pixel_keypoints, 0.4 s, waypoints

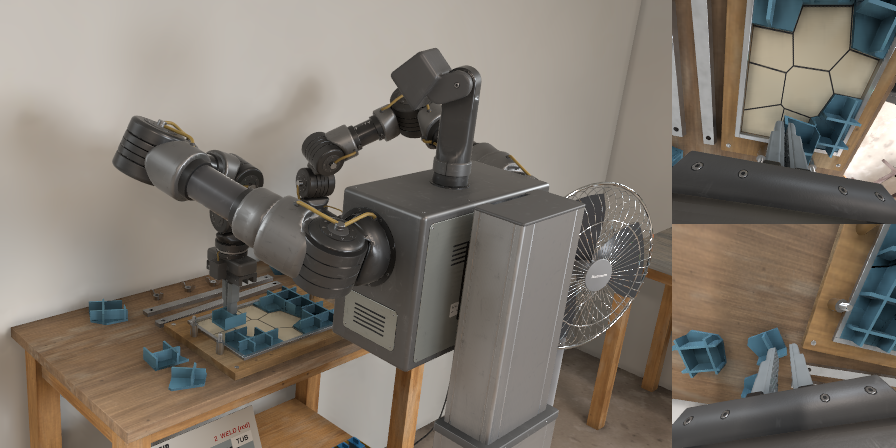R -67 98 1938, -9 94 32, -33 28 -90, 17. L -221 174 1665, -7 94 34, 69 29 -66, 3. Base. Camera 808, 8 -94 -33

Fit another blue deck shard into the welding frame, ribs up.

R479493513476557514474565514 L396543500396624501392621499 B500500500
